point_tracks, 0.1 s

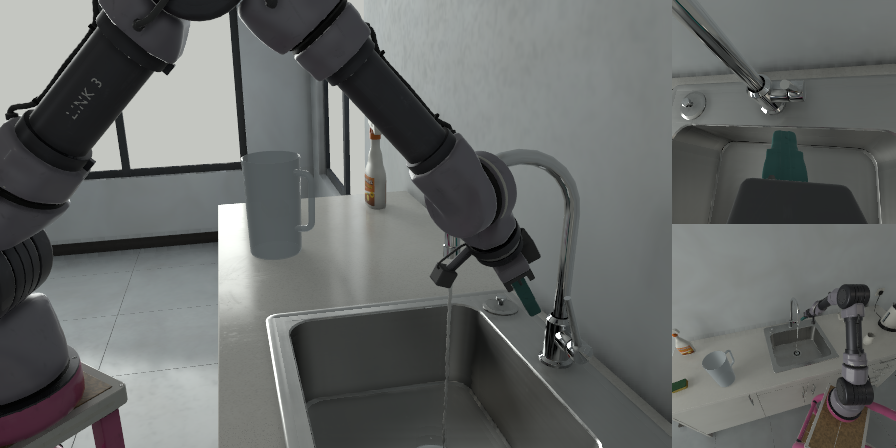R 280 117 837, 50 63 60, 19 59 -78, 0. Camera 539, -2 -94 -33
0: (502.5, 254.7, 0.766)
1: (526.9, 299.6, 0.845)
2: (533.2, 309.4, 0.830)

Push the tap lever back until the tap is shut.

0: (517.9, 258.0, 0.775)
1: (541.1, 301.6, 0.855)
2: (547.7, 311.5, 0.839)
